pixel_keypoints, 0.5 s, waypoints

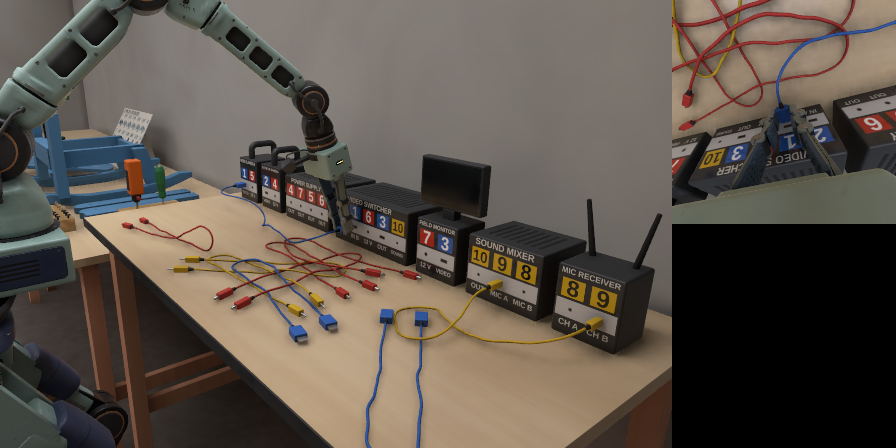R 14 -4 1189, 23 86 45, -61 -23 76, 20. Base. Camera 415, 0 -95 -30

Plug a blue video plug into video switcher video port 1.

R501420513517494518511490506 B500500500
